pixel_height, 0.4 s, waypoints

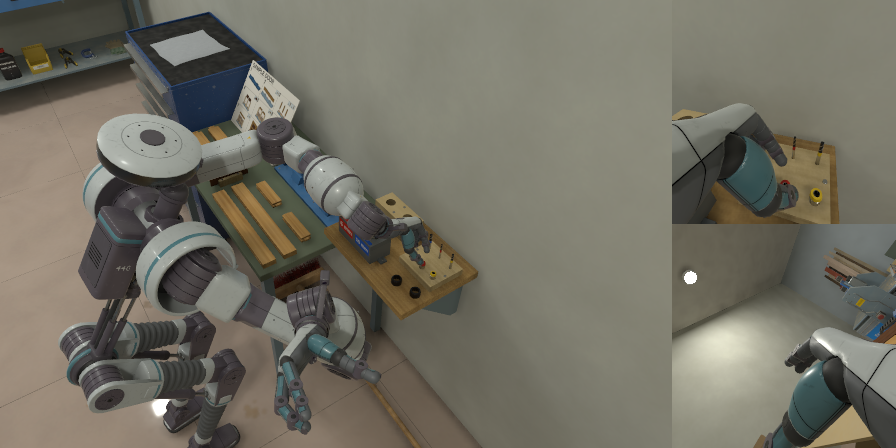R -6 767 406, 64 -16 -75, -77 -23 -60, 119, tips 21 -14 152, 30 130 154, 6 130 154. L 245 1137 1054, 47 85 -24, -46 0 -89, 17, tips 21 -32 153, 23 -84 155, 9 -54 93. Camera 1217, -1 69 72, 100 1 0

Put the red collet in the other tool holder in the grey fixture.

R337393450t500500500i500500500m500500500 L420258055499500500496t500497499i500504499m500501500
